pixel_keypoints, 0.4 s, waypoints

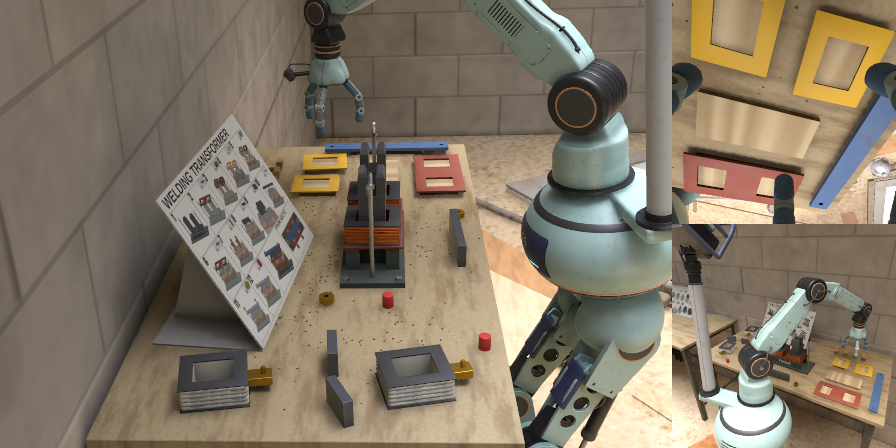R -14 -242 2041, 3 90 43, 29 -42 86, 121, tips 0 -69 147, 59 34 147, -59 34 146. Base. Camera 802, -4 -90 -43

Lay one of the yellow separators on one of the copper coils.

R492300546478386549509357542t500499500i500500500m500500500 B500500500
